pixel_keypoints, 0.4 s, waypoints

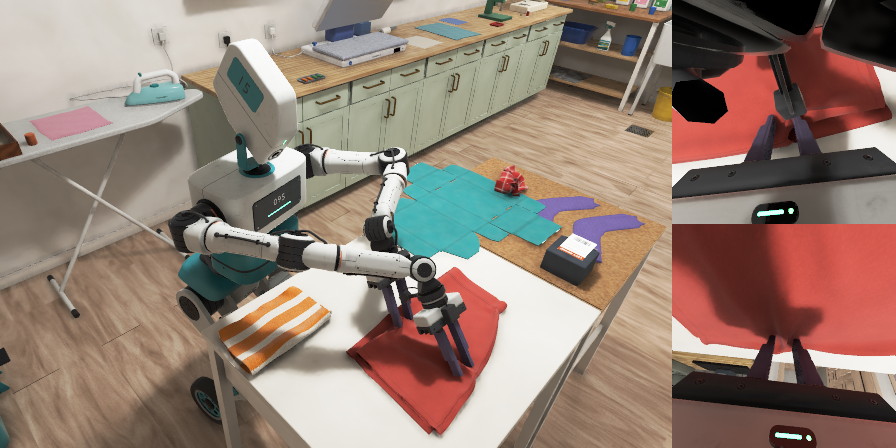R 305 343 1127, 40 92 5, 76 -36 54, 32. L 179 252 1247, 28 93 23, -76 36 -54, 32. Base. Camera 1099, 3 -81 -59

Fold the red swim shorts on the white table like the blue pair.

R605646503619720507629707502 L554581503560647505570636501 B500500500
